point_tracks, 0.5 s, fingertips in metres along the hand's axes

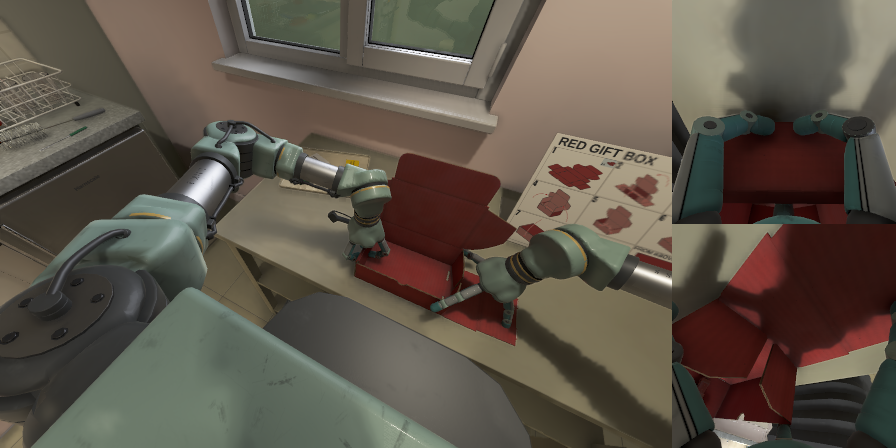R 307 171 586, -31 53 79, -10 80 -59, 142, tips 0 -109 127, 96 56 128, -96 55 128. L 78 81 670, 5 63 77, -8 -77 63, 24, tips 0 20 133, 17 -10 133, -17 -10 133. Base. Head 27 52. Camera 596, 0 -62 -79
0: (503.5, 275.4, 0.491)
1: (454.7, 263.2, 0.633)
2: (468.4, 328.4, 0.538)
3 thumb: (0.000, -0.109, 0.127)
4 index: (0.096, 0.056, 0.128)
5 middle: (-0.096, 0.055, 0.128)
10: (365.1, 225.0, 0.578)
11: (361.7, 245.4, 0.684)
12: (364.2, 258.8, 0.656)
13 thumb: (0.000, 0.020, 0.133)
14 index: (0.017, -0.010, 0.133)
15 middle: (-0.017, -0.010, 0.133)
base: (0.000, 0.000, 0.000)
head: (0.479, 0.901)

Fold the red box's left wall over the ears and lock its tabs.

0: (503.5, 278.4, 0.495)
1: (453.5, 264.5, 0.636)
2: (466.9, 329.9, 0.543)
3 thumb: (0.000, -0.109, 0.126)
4 index: (0.089, 0.050, 0.134)
5 middle: (-0.095, 0.055, 0.129)
10: (367.1, 226.0, 0.577)
11: (361.8, 247.2, 0.681)
12: (363.5, 257.0, 0.662)
13 thumb: (0.000, 0.011, 0.133)
14 index: (0.009, -0.006, 0.133)
15 middle: (-0.017, -0.009, 0.132)
